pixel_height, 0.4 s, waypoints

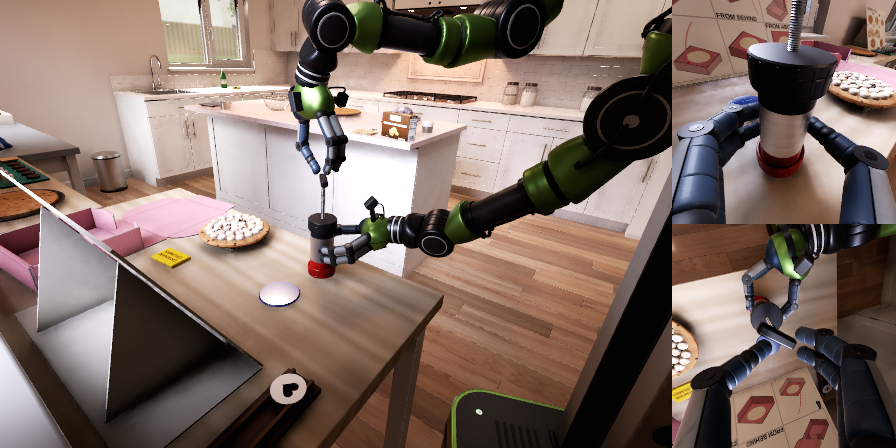R -19 180 646, 20 96 -18, 69 -27 -67, 24, tips 0 -21 145, 12 20 147, -12 20 147. L -14 357 649, -95 22 -21, -22 -1 98, 42, tips 0 30 145, 12 -29 146, -12 -30 146. Base. Camera 417, 1 42 91, 100 -3 0

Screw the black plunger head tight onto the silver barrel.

R322175215499438502499t500500500i500500500m500500500 L323246061500500500485t500478493i500518495m500518495 B500500500
